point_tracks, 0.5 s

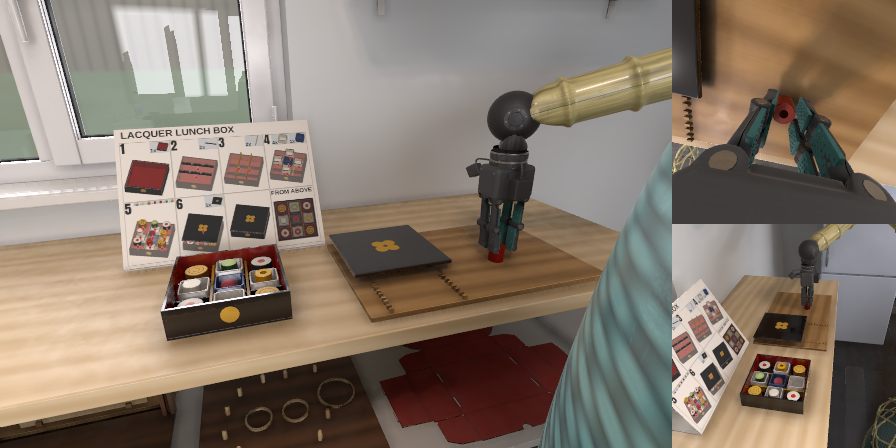R 316 30 734, 3 93 36, 97 -12 22, 26. Base. Camera 356, -3 -93 -36
0: (504.8, 178.2, 0.692)
1: (486.7, 239.7, 0.729)
2: (507.1, 236.7, 0.739)
base: (0.000, 0.000, 0.000)

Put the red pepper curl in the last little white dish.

0: (506.8, 166.5, 0.684)
1: (489.2, 229.1, 0.722)
2: (508.1, 226.5, 0.731)
